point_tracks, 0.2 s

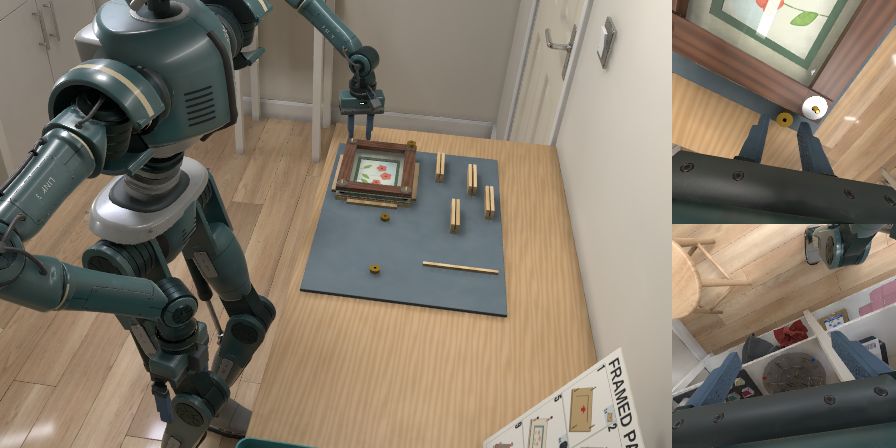R -261 286 1225, -4 79 61, 35 -56 75, 110. L 62 -234 1860, -3 79 61, -99 5 -12, 35. Base. Camera 1003, 4 -79 -61
0: (177.4, 340.4, 1.152)
1: (164.3, 417.2, 1.176)
2: (202.4, 361.8, 1.274)
10: (361.2, 92.7, 1.786)
11: (348.3, 134.3, 1.857)
12: (368.9, 133.6, 1.863)
base: (0.000, 0.000, 0.000)

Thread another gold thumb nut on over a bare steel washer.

0: (177.6, 340.4, 1.152)
1: (164.5, 417.2, 1.176)
2: (202.6, 361.8, 1.274)
10: (361.0, 94.9, 1.790)
11: (348.2, 136.3, 1.860)
12: (368.8, 135.5, 1.867)
